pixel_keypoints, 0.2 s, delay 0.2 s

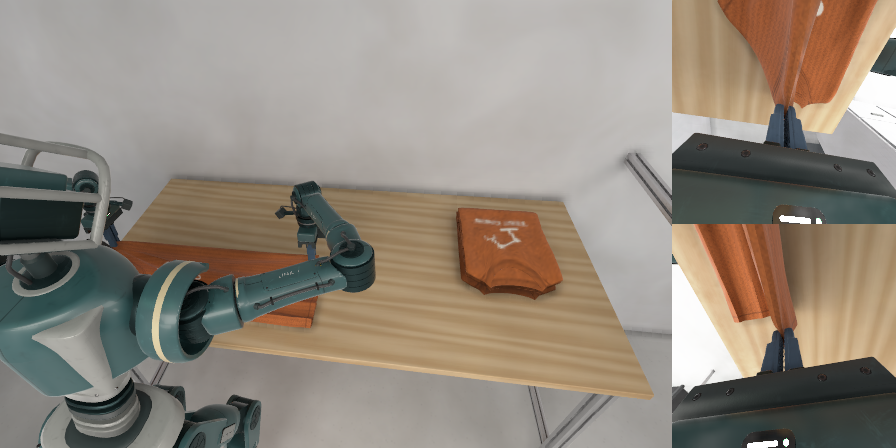R -70 92 1102, 3 81 59, 12 -59 80, 4. L -688 55 1177, 2 80 60, -14 59 -79, 4. Base. Camera 1751, -4 -74 -67

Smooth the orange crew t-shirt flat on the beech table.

R471495482473551478475540486 L259476485273527487275523481 B500500500
